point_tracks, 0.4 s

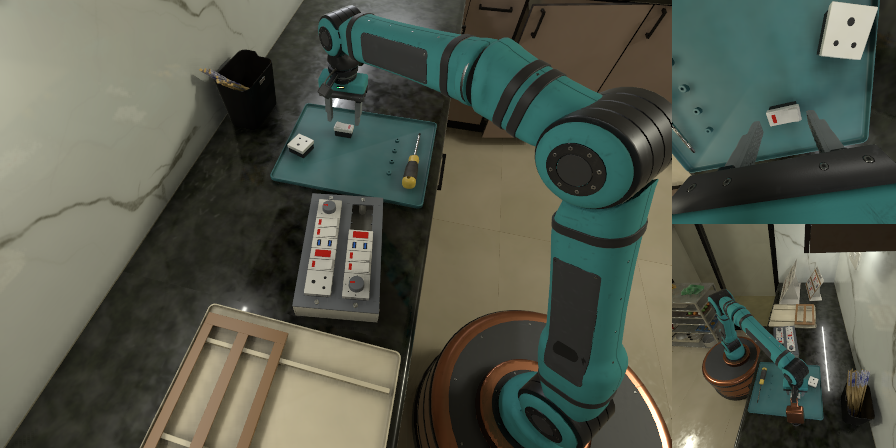R 20 -277 956, 3 57 82, -96 -20 17, 62. Base. Camera 692, -3 -57 -82
0: (342.2, 75.2, 0.858)
1: (358.1, 119.1, 0.949)
2: (327.7, 114.4, 0.963)
base: (0.000, 0.000, 0.000)

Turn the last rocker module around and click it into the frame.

0: (342.3, 84.0, 0.877)
1: (357.9, 126.3, 0.968)
2: (328.1, 121.5, 0.982)
